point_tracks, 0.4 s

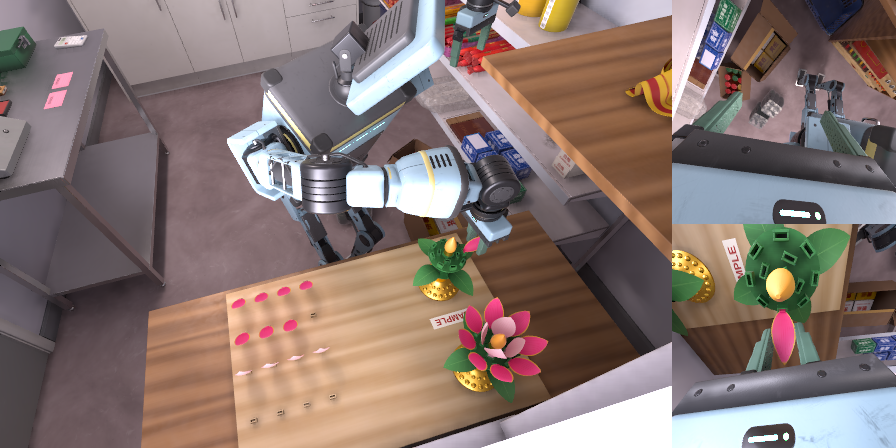R 323 44 819, 15 60 79, -33 -72 61, 30. L 369 -478 998, 7 59 81, -76 56 -34, 110. Base. Camera 890, -7 -59 -81
0: (485.0, 209.4, 0.725)
1: (481.9, 250.6, 0.804)
2: (469.5, 234.1, 0.835)
10: (477.8, 6.0, 0.901)
11: (452.0, 61.6, 0.976)
12: (481.4, 43.3, 1.020)
base: (0.000, 0.000, 0.000)

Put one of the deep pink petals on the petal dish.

0: (485.0, 209.4, 0.724)
1: (483.4, 252.4, 0.800)
2: (468.3, 232.3, 0.838)
